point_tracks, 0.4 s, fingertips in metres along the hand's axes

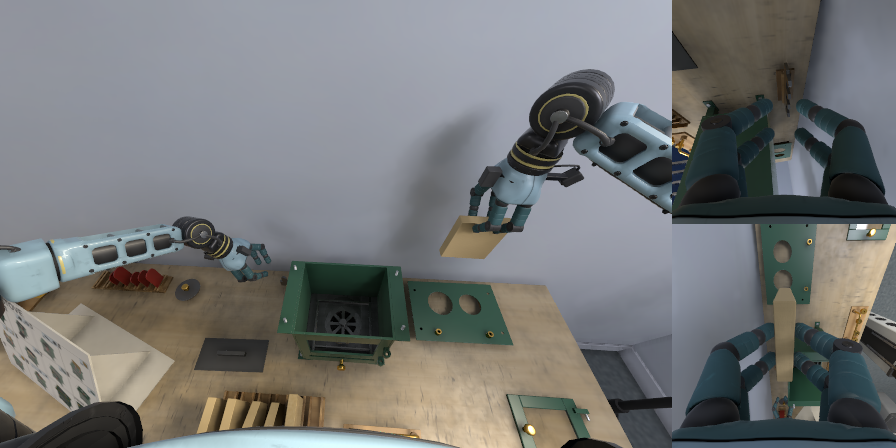R 289 -5 467, 0 64 77, -6 77 -64, 14, tips 19 -14 131, 19 16 130, -19 15 130, -19 -14 130. L -218 126 697, 43 49 76, 8 -86 51, 23, tips 18 20 131, 19 -19 131, -19 -19 130, -19 20 130. Base. Camera 789, 0 -64 -77
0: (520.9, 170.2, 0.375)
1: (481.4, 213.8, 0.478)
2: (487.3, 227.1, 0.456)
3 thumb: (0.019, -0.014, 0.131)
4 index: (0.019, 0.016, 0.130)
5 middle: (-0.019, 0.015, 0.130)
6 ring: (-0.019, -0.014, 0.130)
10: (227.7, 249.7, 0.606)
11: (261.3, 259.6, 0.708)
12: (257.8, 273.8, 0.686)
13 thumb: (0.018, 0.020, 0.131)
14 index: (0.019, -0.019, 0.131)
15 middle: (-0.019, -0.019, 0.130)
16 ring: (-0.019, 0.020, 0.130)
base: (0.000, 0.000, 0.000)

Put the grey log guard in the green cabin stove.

0: (521.6, 170.1, 0.375)
1: (483.0, 216.2, 0.474)
2: (486.5, 224.0, 0.461)
3 thumb: (0.019, 0.001, 0.125)
4 index: (0.019, -0.011, 0.116)
5 middle: (-0.019, -0.011, 0.116)
6 ring: (-0.019, 0.012, 0.115)
10: (259.6, 253.5, 0.669)
11: (286.3, 261.4, 0.772)
12: (283.9, 275.3, 0.748)
13 thumb: (0.018, 0.021, 0.131)
14 index: (0.019, -0.021, 0.132)
15 middle: (-0.019, -0.021, 0.131)
16 ring: (-0.019, 0.021, 0.131)
